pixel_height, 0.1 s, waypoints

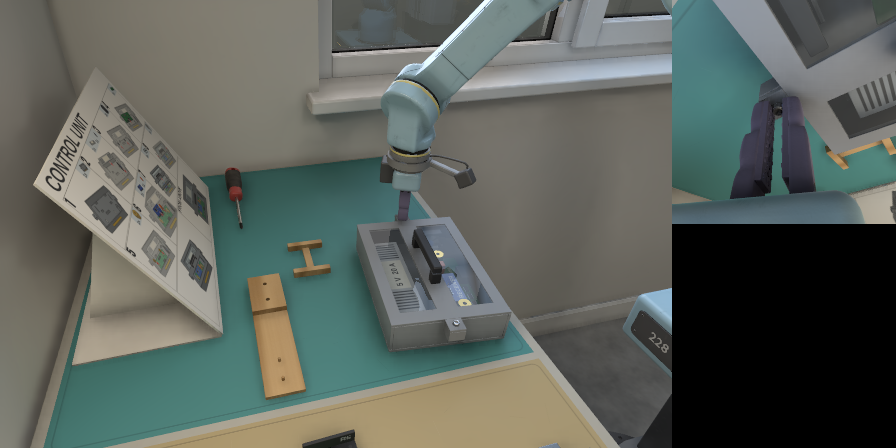R 117 426 661, 0 100 0, -19 -1 -98, 7. Base. Camera 495, 0 57 82, 100 -1 0

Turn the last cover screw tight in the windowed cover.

R401211068500559499493 B500500500
